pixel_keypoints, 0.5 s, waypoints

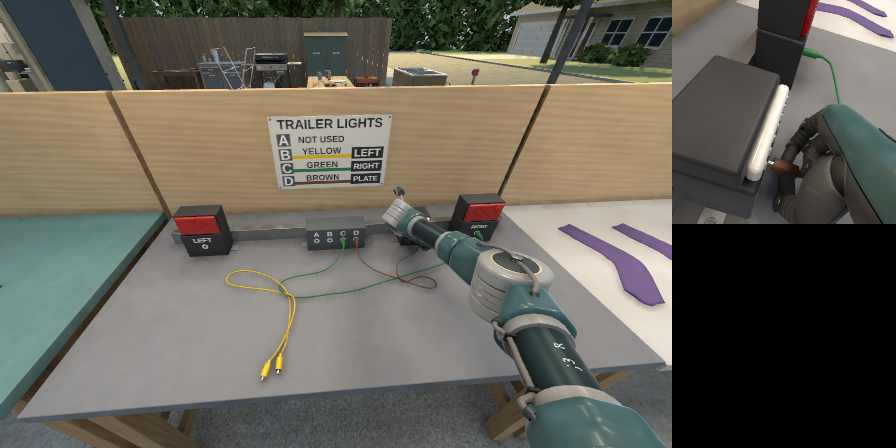R 273 61 847, -1 49 87, 100 0 1, 0, tips 14 36 105, 18 57 108, 7 45 63, -10 43 56, -22 42 51. Base. Camera 592, 0 -80 -60

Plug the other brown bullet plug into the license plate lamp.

R591499497577524497580524497t506522487i505478484m500500500r500500500l500499501
